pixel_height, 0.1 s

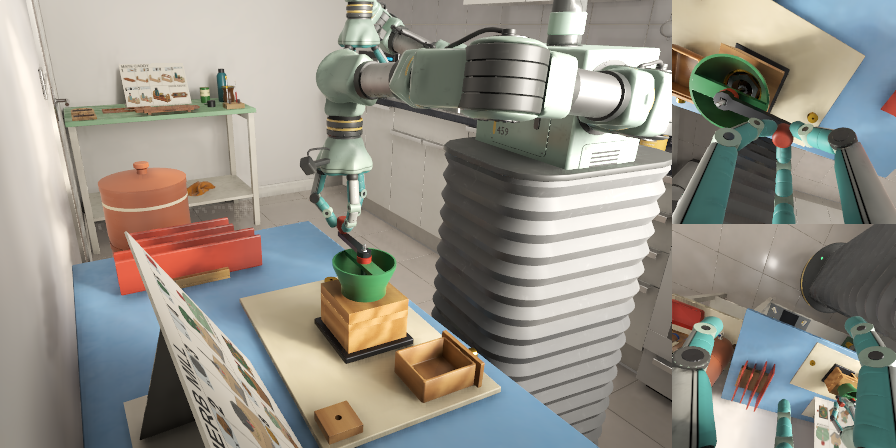R 52 136 1199, 0 100 0, 36 0 -93, 142, tips 0 -82 147, 71 41 147, -71 41 147. L 13 318 800, -1 100 -3, -99 0 17, 18, tips 0 16 146, 16 -9 146, -14 -8 146. Base. Camera 513, 0 38 93, 100 0 0

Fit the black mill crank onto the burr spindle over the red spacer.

R357086376 L342219195500500500502t500502500i502499500m498499500 B500500500
